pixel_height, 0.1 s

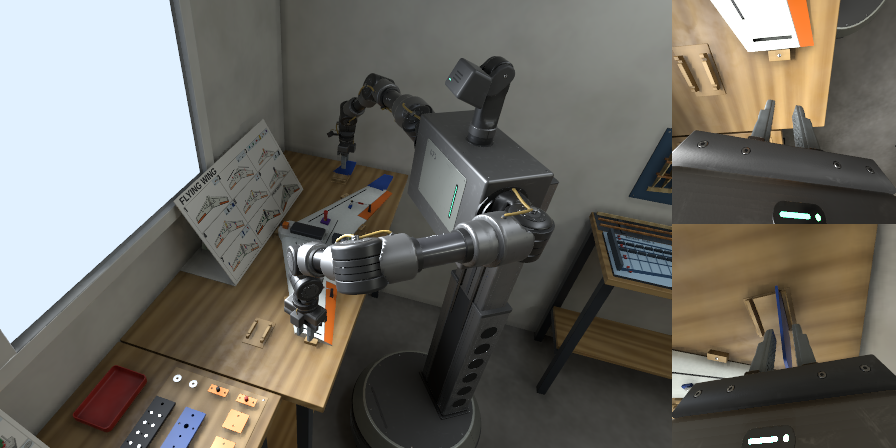R 86 1043 1763, 0 100 0, 31 0 95, 24. L -42 994 755, 0 100 0, 81 0 -58, 26. Base. Camera 1116, 3 62 78, 100 -4 0

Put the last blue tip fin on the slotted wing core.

R343166057500500500500 L304332122 B500500500
